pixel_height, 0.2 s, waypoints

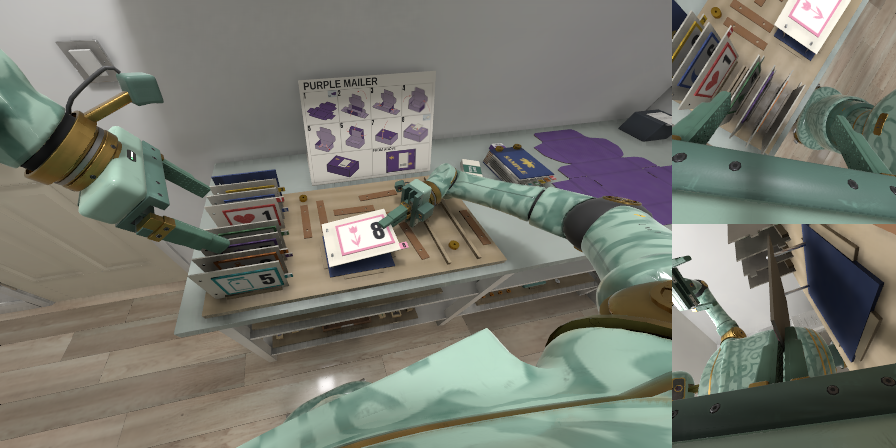R 114 411 327, -81 14 -58, 16 99 2, 4. L -183 239 211, 40 88 24, 51 0 -86, 110. Base. Head -21 51. Camera 505, 0 78 63, 100 0 0

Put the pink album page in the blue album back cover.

R382228077502500492496 L206213266 B500500500 E502500
